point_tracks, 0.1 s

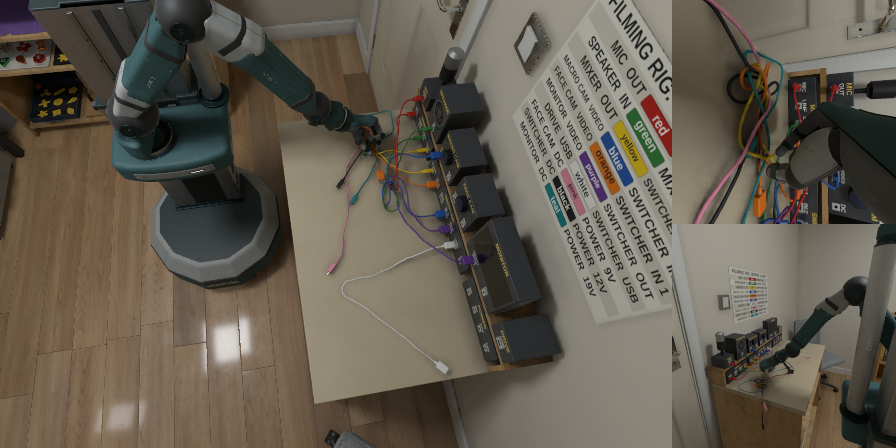R 109 -219 1124, 39 71 58, 75 -61 24, 5, tips 15 32 124, 15 60 126, 6 44 74. Base. Camera 996, 4 -38 -92
0: (357.8, 111.3, 1.054)
1: (369.5, 150.0, 1.121)
2: (375.8, 145.2, 1.127)
3: (0.015, 0.032, 0.124)
4: (0.015, 0.060, 0.126)
5: (0.006, 0.044, 0.074)
base: (0.000, 0.000, 0.000)

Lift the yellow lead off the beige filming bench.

0: (357.5, 115.1, 1.068)
1: (369.2, 152.9, 1.137)
2: (375.5, 148.1, 1.142)
4: (0.015, 0.061, 0.126)
